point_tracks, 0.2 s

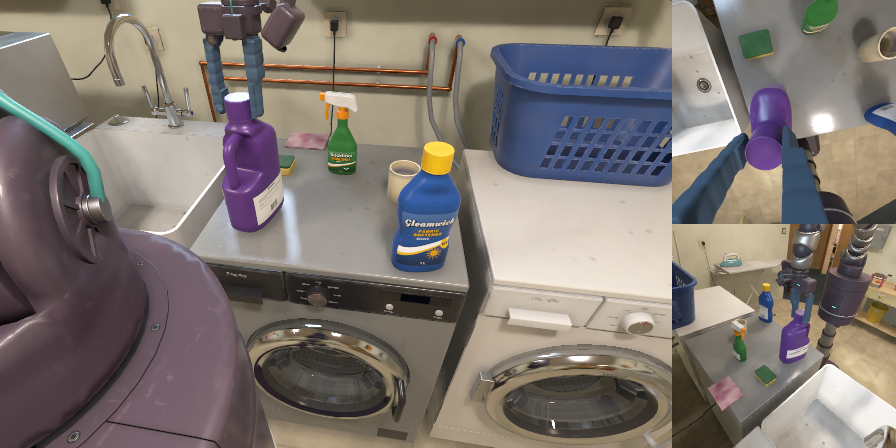R -164 -228 718, -1 81 59, 98 13 -16, 56. Camera 1397, -1 -77 -64
0: (244.8, 43.2, 0.648)
1: (235.5, 107.8, 0.724)
2: (271.1, 110.7, 0.712)

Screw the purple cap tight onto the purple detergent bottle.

0: (245.6, 41.7, 0.646)
1: (237.2, 106.4, 0.722)
2: (268.7, 109.6, 0.711)
